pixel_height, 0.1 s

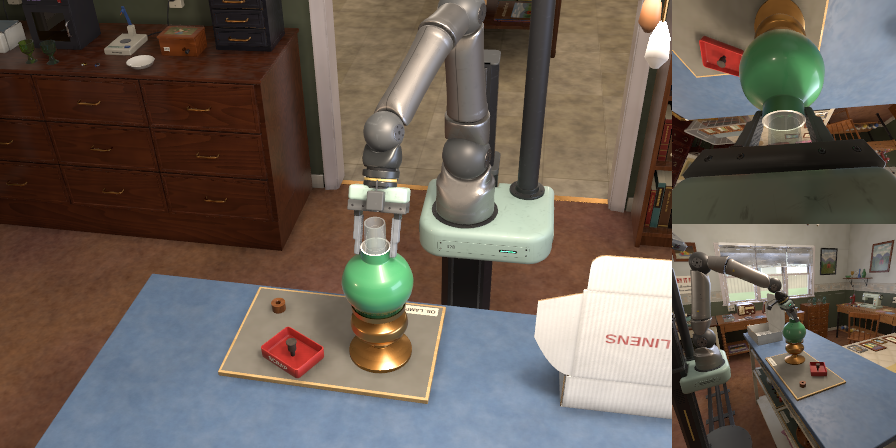R 16 903 1192, -12 87 -49, 97 0 -24, 57. Camera 1184, -4 58 82, 100 7 0

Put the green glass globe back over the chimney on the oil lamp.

R375250278500500500490
